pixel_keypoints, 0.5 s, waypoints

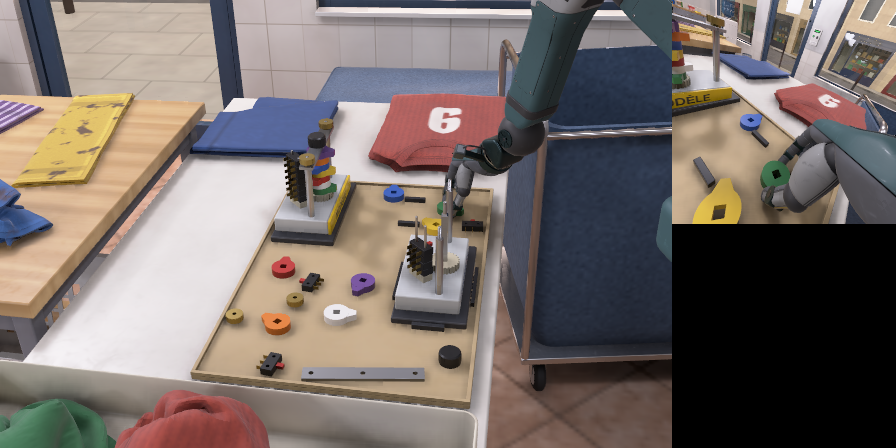R 212 -39 1561, -32 83 45, -11 -51 85, 23, tips 16 18 125, 15 67 125, 6 44 68. Base. Camera 805, -5 -86 -52

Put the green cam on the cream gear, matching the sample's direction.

R638362490613452494610441486t500511498i502491497m500501495 B500500500
